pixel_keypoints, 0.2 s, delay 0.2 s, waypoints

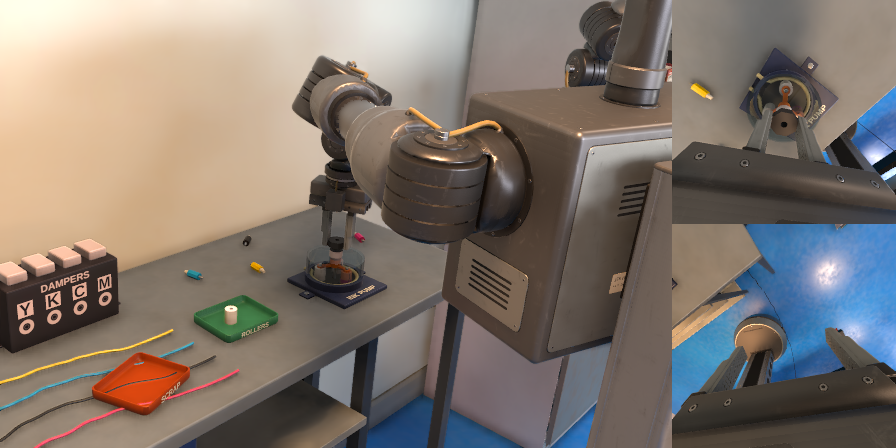R 444 -86 1493, -8 92 38, 86 -13 49, 110. L 2 33 1523, -8 92 38, 94 19 -27, 32. Base. Camera 700, 8 -92 -38

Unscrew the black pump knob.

R743339500 L505437500512524508488524493 B500500500
